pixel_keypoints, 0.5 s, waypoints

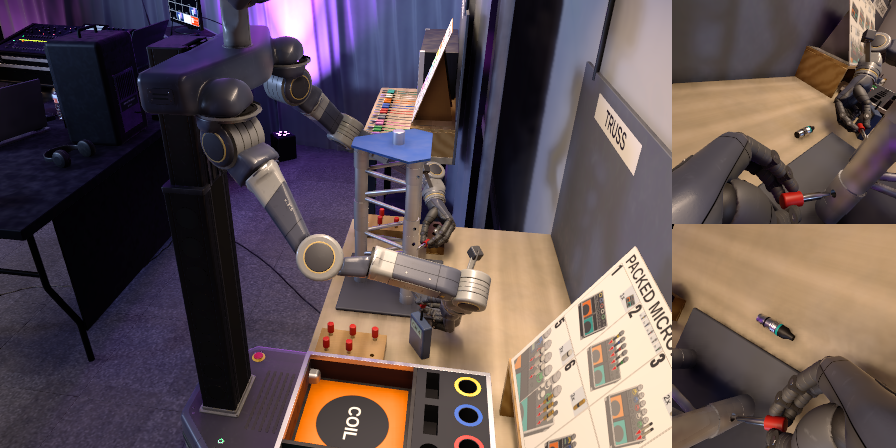R 206 189 1286, -67 6 74, 66 52 54, 8, tips 16 34 124, 24 58 126, 7 57 125, -10 43 56, -22 42 51. L 258 49 1532, -54 80 -26, -75 -32 58, 8, tips 15 -34 124, 23 -58 125, 6 -55 125, -10 -43 56, -22 -42 51. Base. Camera 861, -2 -87 -49

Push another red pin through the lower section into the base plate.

R626617508581610509585616506t501511497i499493498m500496498r500500500l500500500 L609476495585525493591529496t500491498i499504499m499505498r500501500l500500500 B500500500
